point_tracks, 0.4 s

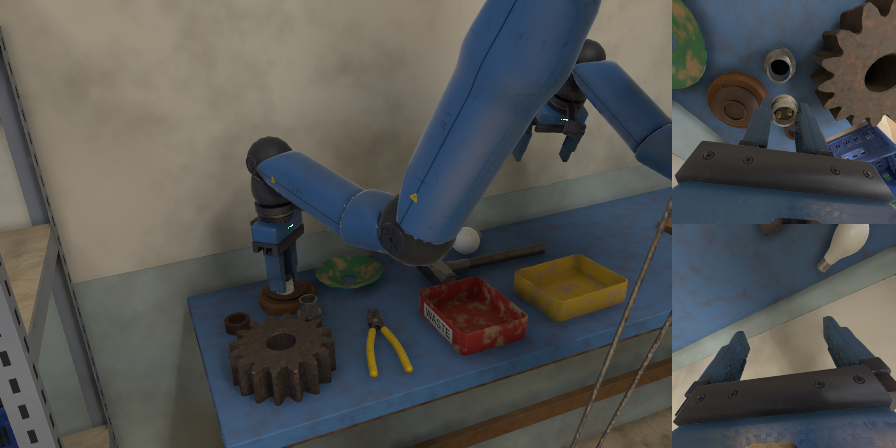R 436 -150 1236, -9 68 73, -99 0 -12, 94. L -93 99 1038, 6 91 40, -42 39 -82, 31. Base. Camera 595, -7 -91 -40
0: (561.5, 105.6, 1.149)
1: (565.8, 152.8, 1.243)
2: (514.8, 152.1, 1.229)
10: (275.8, 216.8, 0.989)
11: (275.5, 285.5, 1.017)
12: (289.8, 272.0, 1.059)
base: (0.000, 0.000, 0.000)

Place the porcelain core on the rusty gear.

0: (561.5, 105.7, 1.149)
1: (565.8, 152.8, 1.243)
2: (514.8, 152.1, 1.229)
10: (275.4, 244.5, 0.880)
11: (273.4, 319.8, 0.910)
12: (293.3, 305.4, 0.946)
